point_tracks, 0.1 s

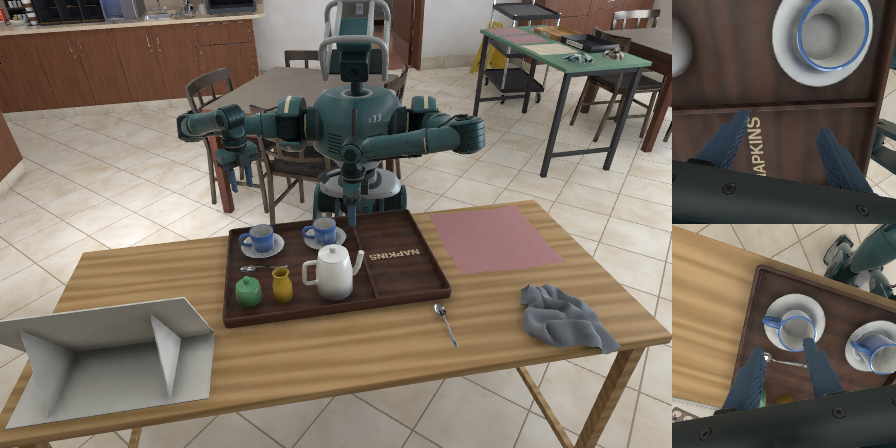R -277 -115 1331, 4 83 55, 78 -37 51, 39. L 52 -28 1347, 3 83 56, 12 -56 82, 70. Base. Camera 863, -4 -83 -56
0: (234.6, 146.5, 1.265)
1: (232.3, 187.5, 1.317)
2: (249.8, 180.9, 1.346)
10: (352.0, 178.0, 1.280)
11: (353.6, 205.5, 1.384)
12: (351.0, 221.9, 1.310)
base: (0.000, 0.000, 0.000)

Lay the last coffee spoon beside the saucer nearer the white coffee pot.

10: (368.4, 180.5, 1.256)
11: (370.5, 208.7, 1.358)
12: (365.2, 224.7, 1.288)
